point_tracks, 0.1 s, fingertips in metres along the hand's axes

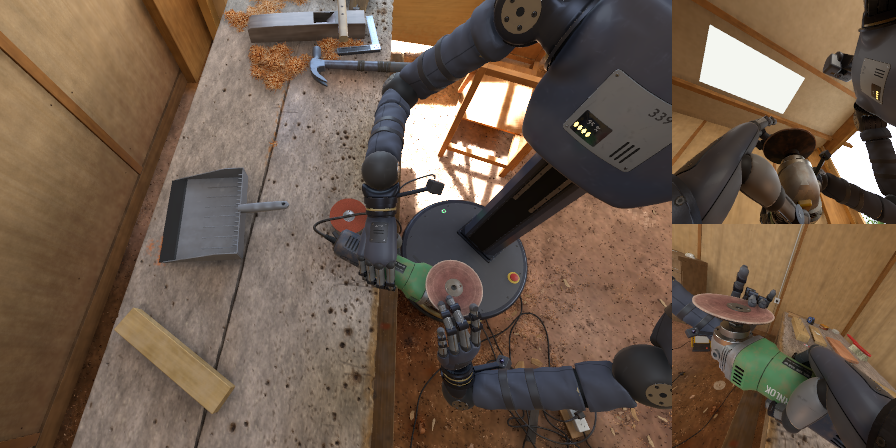R 119 108 679, 25 68 69, -27 73 -63, 30, tips 23 23 122, 19 73 124, 4 62 123, -12 65 121, -28 69 109. L 211 143 606, -32 -93 17, 1 17 98, 96, tips 15 16 121, 24 -132 108, 4 -91 125, -13 -93 122, -36 -121 89. Camera 793, -1 -38 -92
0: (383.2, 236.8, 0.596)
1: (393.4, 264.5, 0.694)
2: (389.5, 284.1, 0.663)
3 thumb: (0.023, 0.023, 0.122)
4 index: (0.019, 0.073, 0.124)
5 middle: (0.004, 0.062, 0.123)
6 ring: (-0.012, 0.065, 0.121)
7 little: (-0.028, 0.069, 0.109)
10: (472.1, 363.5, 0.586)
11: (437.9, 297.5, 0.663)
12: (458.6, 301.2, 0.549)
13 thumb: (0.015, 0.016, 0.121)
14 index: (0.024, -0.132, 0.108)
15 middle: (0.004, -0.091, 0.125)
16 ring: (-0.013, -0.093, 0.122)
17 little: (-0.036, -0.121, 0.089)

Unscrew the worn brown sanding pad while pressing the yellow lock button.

0: (382.8, 234.8, 0.589)
1: (393.5, 266.4, 0.681)
2: (390.8, 280.1, 0.659)
3 thumb: (0.022, 0.072, 0.097)
4 index: (0.020, 0.042, 0.114)
5 middle: (0.005, 0.055, 0.119)
7 little: (-0.027, 0.068, 0.109)
10: (472.2, 362.5, 0.587)
11: (438.2, 297.0, 0.665)
12: (458.4, 300.3, 0.551)
13 thumb: (0.012, 0.009, 0.123)
15 middle: (0.004, -0.074, 0.123)
16 ring: (-0.011, -0.076, 0.121)
17 little: (-0.037, -0.121, 0.088)
